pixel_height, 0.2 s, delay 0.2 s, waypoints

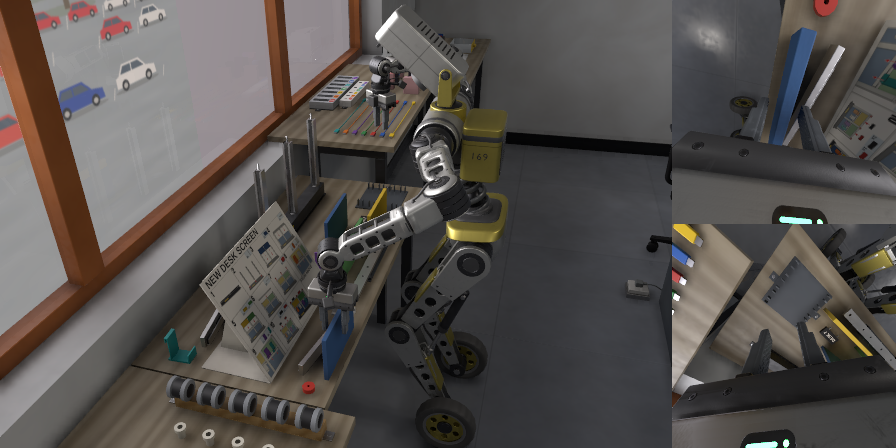R 128 775 2062, 0 100 0, 58 0 -81, 34. L -43 954 1167, 0 100 0, -95 0 32, 40. Base. Camera 1055, -2 50 87, 100 4 0

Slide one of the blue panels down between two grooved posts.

R380123280 L334320118500500499460 B500500500
